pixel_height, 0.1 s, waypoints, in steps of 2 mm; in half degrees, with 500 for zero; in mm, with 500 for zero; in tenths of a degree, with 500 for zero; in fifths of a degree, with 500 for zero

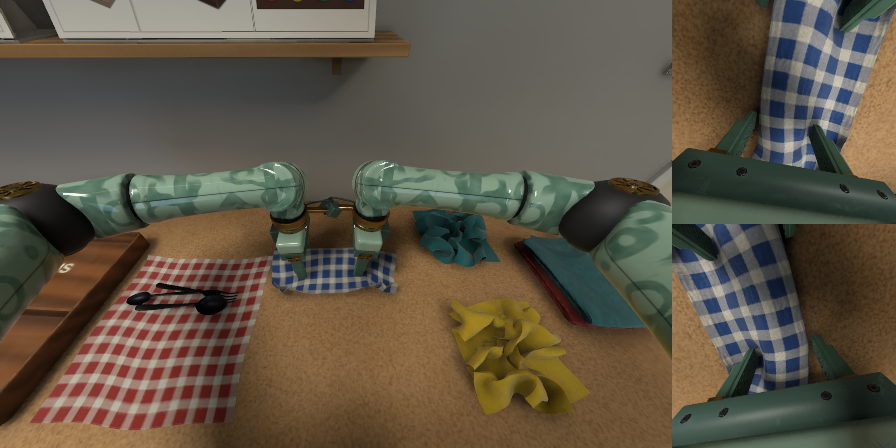R 51 431 312, -10 99 0, 2 0 100, 72. L -75 431 306, 8 100 0, 0 0 -100, 71. Base. Head 0 46. Camera 1266, 0 72 70, 100 0 0

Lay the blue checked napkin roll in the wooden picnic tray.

R357256418501499500494 L303258417500500500494 B499500500 E501497
